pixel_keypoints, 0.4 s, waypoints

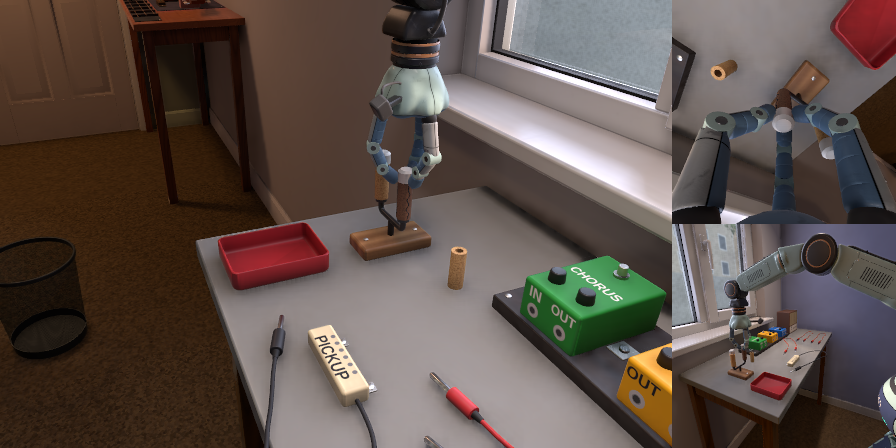R 97 -69 764, 0 88 47, -49 -41 77, 16, tips 0 -18 146, 14 9 146, -11 7 146. Camera 436, 0 -88 -48

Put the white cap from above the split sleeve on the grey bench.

R576284494574419502566411487t500518491i478485486m520488487
